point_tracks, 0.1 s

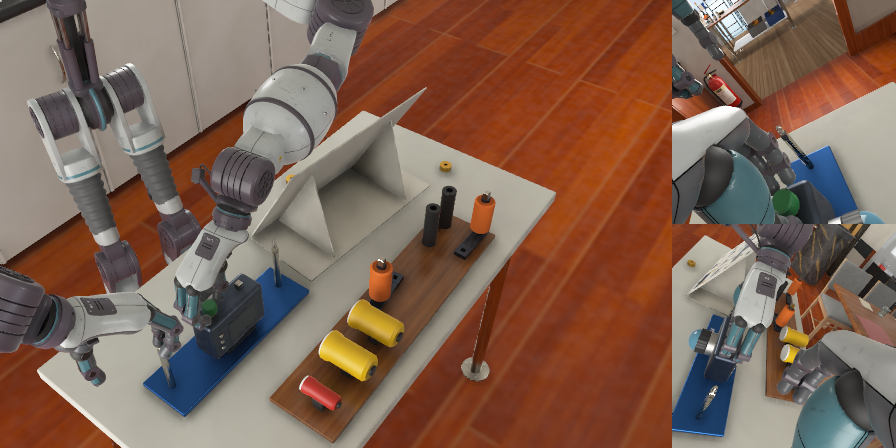R -301 197 972, 1 71 70, 84 -39 39, 77, tips 22 9 153, 34 107 155, 9 106 155. L -227 143 1188, 0 71 71, 48 -62 62, 33, tips 21 -31 153, 34 -85 154, 9 -84 155. Base. Camera 1080, 0 -71 -70
0: (108.9, 306.2, 0.888)
1: (96.5, 373.4, 0.954)
2: (160.2, 342.6, 0.991)
3: (0.022, 0.009, 0.153)
4: (0.034, 0.107, 0.155)
5: (0.009, 0.106, 0.155)
10: (197.9, 258.2, 1.103)
11: (216.4, 293.0, 1.204)
12: (198.6, 313.7, 1.171)
13: (0.021, -0.031, 0.153)
14: (0.034, -0.085, 0.154)
15: (0.009, -0.084, 0.155)
base: (0.000, 0.000, 0.000)

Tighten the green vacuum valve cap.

0: (108.8, 305.5, 0.887)
1: (96.3, 373.0, 0.952)
2: (160.2, 342.1, 0.990)
5: (0.009, 0.107, 0.154)
10: (197.4, 257.6, 1.102)
11: (211.6, 291.9, 1.205)
12: (202.9, 315.0, 1.168)
